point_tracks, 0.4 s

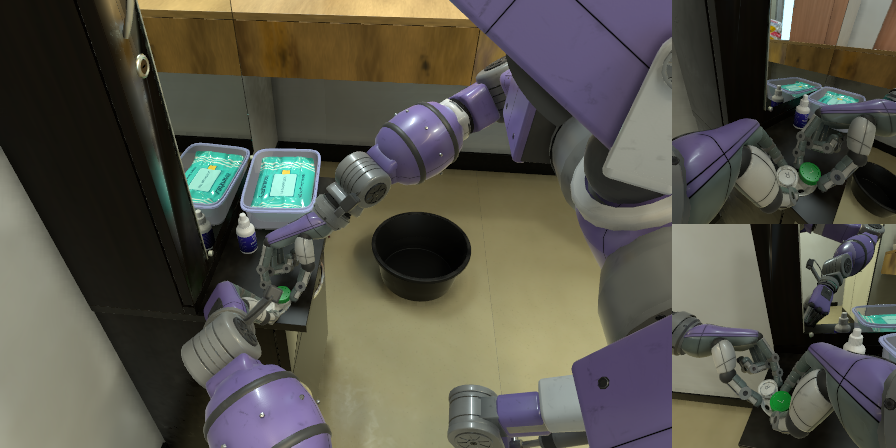R -87 109 829, -13 99 7, -97 -14 18, 14, tips 15 27 124, 15 67 125, 7 44 64, -10 42 56. L -114 133 812, 45 24 86, 74 45 -50, 14, tips 15 -26 124, 15 -68 126, 7 -44 66, -10 -42 59. Camera 661, -2 -73 -68
0: (290.2, 216.8, 0.821)
1: (291.1, 292.1, 0.826)
2: (271.0, 288.7, 0.833)
3: (0.015, 0.027, 0.124)
4: (0.015, 0.067, 0.125)
5: (0.007, 0.044, 0.064)
6: (-0.010, 0.042, 0.056)
10: (213.5, 298.6, 0.708)
11: (270.2, 312.6, 0.803)
12: (255.7, 301.1, 0.821)
13: (0.015, -0.026, 0.124)
14: (0.015, -0.068, 0.126)
15: (0.007, -0.044, 0.066)
16: (-0.010, -0.042, 0.059)

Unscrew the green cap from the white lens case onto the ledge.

0: (288.0, 215.1, 0.824)
1: (286.4, 289.6, 0.829)
2: (274.4, 287.9, 0.832)
3: (0.016, 0.038, 0.121)
4: (0.017, 0.055, 0.122)
5: (0.007, 0.045, 0.063)
6: (-0.010, 0.043, 0.056)
10: (213.5, 298.5, 0.709)
11: (267.2, 310.1, 0.807)
12: (258.7, 303.4, 0.817)
13: (0.016, -0.033, 0.123)
14: (0.017, -0.061, 0.124)
16: (-0.010, -0.042, 0.058)
